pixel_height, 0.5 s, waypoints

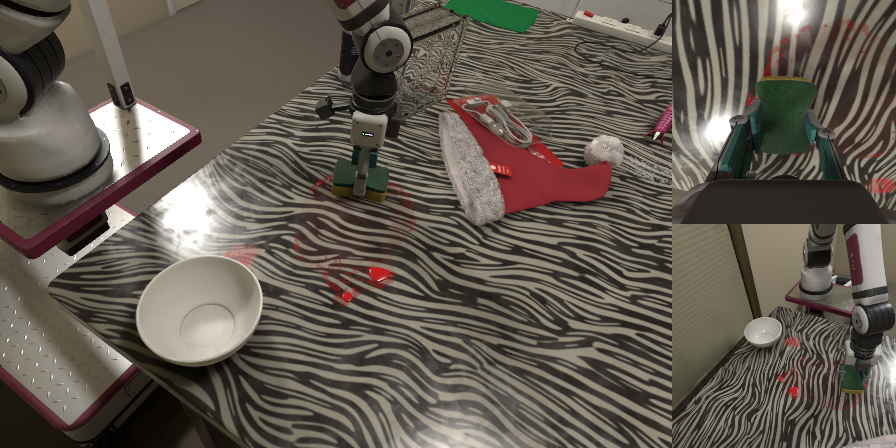R 85 518 573, 1 100 0, -15 0 -99, 48. Camera 547, 6 75 66, 100 -8 0

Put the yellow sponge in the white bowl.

R360182027500500500498
